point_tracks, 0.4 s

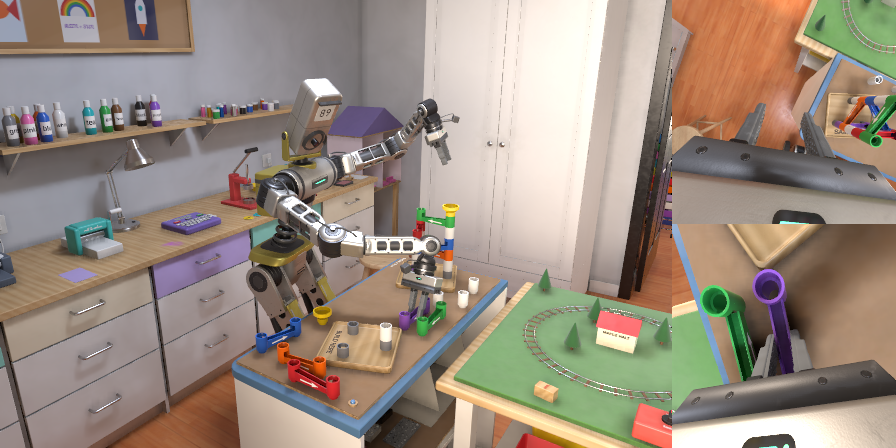R 238 268 1572, -20 98 4, -79 -18 59, 19. L 424 -248 2012, 39 90 22, -40 37 -84, 50. Base. Camera 780, -2 -95 -31
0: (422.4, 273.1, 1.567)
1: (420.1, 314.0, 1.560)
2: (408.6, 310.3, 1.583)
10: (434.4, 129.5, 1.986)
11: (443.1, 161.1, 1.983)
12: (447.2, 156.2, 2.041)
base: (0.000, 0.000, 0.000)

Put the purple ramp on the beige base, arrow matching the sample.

0: (421.1, 266.2, 1.555)
1: (417.7, 306.9, 1.552)
2: (409.0, 304.3, 1.569)
